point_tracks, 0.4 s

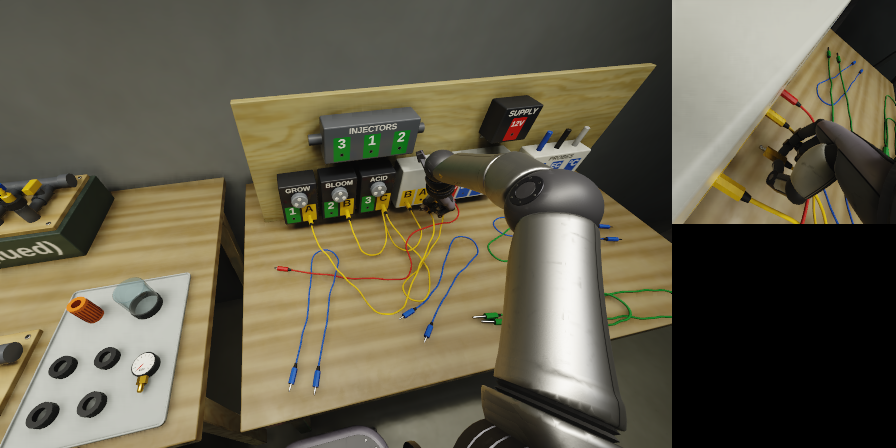R 259 -34 764, -35 50 80, 94 16 31, 2, tips 15 28 91, 16 47 93, 6 38 52, -8 37 46. Base. Head -12 48. Camera 602, 0 -67 -74
0: (456.3, 185.3, 0.669)
1: (423.3, 210.4, 0.761)
2: (429.7, 211.7, 0.768)
3: (0.015, 0.028, 0.091)
4: (0.016, 0.047, 0.093)
5: (0.006, 0.038, 0.052)
6: (-0.008, 0.037, 0.046)
base: (0.000, 0.000, 0.000)
head: (-0.209, 0.836)

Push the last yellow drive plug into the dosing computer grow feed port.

0: (459.0, 191.4, 0.662)
1: (423.7, 210.8, 0.761)
2: (429.4, 211.5, 0.768)
3: (0.016, 0.039, 0.085)
4: (0.017, 0.035, 0.085)
